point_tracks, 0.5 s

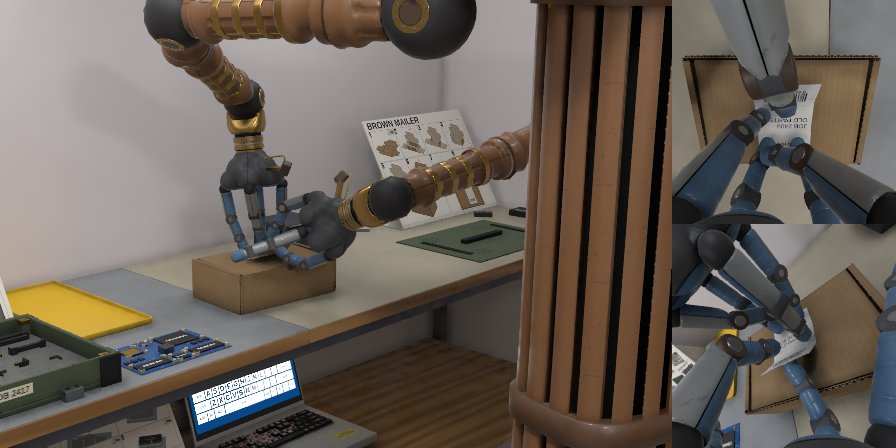R -113 38 2016, -75 29 59, 35 94 -2, 13, tips 0 -20 179, 142 0 161, 0 13 174, -145 0 158. L -154 32 2058, 10 99 12, -5 12 -99, 0, tips 0 -26 160, 32 -5 189, -1 -32 189, -29 -4 189. Base. Camera 1412, 1 -97 -23
0: (323.0, 224.3, 1.946)
1: (274.5, 234.4, 2.017)
2: (280.3, 250.1, 2.016)
3: (0.000, -0.020, 0.179)
4: (0.142, 0.000, 0.161)
5: (0.000, 0.013, 0.174)
6: (-0.145, 0.000, 0.158)
10: (251.7, 179.7, 2.044)
11: (257.4, 239.9, 2.048)
12: (258.7, 238.5, 2.068)
13: (0.000, -0.026, 0.160)
14: (0.032, -0.005, 0.189)
15: (-0.001, -0.032, 0.189)
16: (-0.029, -0.004, 0.189)
base: (0.000, 0.000, 0.000)

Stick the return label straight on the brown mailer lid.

0: (323.3, 227.3, 1.948)
1: (272.6, 231.1, 2.019)
2: (282.5, 258.4, 2.018)
3: (0.000, -0.019, 0.179)
4: (0.145, 0.000, 0.158)
5: (0.000, 0.038, 0.184)
6: (-0.146, 0.000, 0.157)
10: (252.0, 181.9, 2.044)
11: (257.4, 242.1, 2.048)
12: (258.6, 240.7, 2.068)
13: (0.000, -0.027, 0.160)
14: (0.033, -0.006, 0.190)
15: (-0.004, -0.032, 0.189)
16: (-0.036, -0.005, 0.191)
base: (0.000, 0.000, -0.001)
